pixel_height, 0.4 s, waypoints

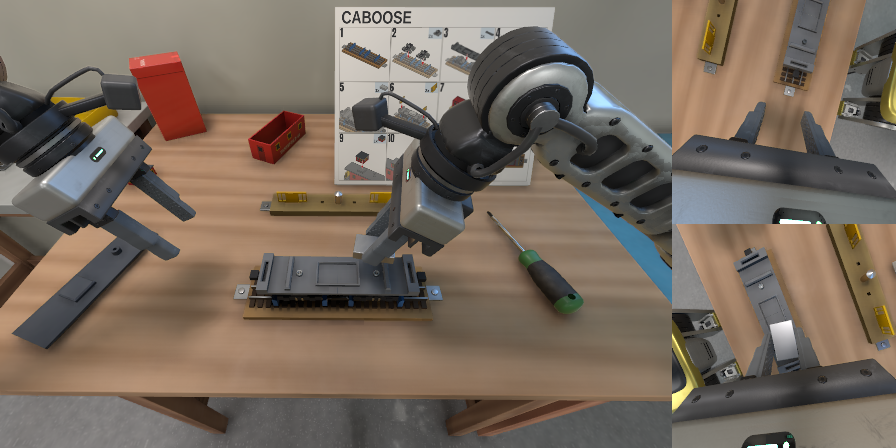R 48 276 218, -39 92 7, 19 0 98, 30. L -194 259 224, 44 90 1, 3 0 -100, 51. Base. Head 0 48. Camera 386, 0 74 67, 100 0 0

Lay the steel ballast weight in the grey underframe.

R339260081500480500497 L173229127500500500500 B500500500
